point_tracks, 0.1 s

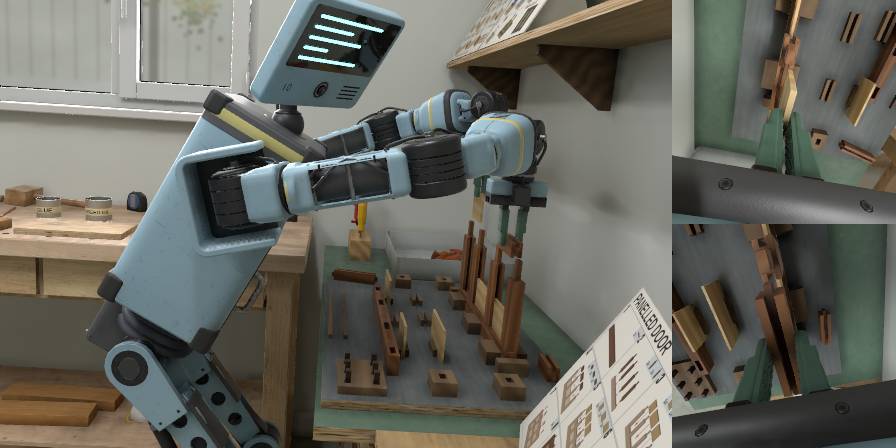R 354 32 1258, -6 98 18, 100 6 1, 21. L 353 -78 1518, -6 98 18, -100 -6 -2, 5. Base. Camera 504, 6 -98 -18
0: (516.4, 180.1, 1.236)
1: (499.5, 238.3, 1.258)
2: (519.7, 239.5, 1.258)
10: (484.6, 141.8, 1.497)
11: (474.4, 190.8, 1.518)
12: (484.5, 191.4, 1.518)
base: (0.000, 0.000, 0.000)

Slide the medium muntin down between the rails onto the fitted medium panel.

0: (516.2, 179.9, 1.236)
1: (504.6, 238.4, 1.258)
2: (514.4, 239.0, 1.258)
10: (485.3, 144.3, 1.500)
11: (476.1, 193.2, 1.522)
12: (484.4, 193.7, 1.523)
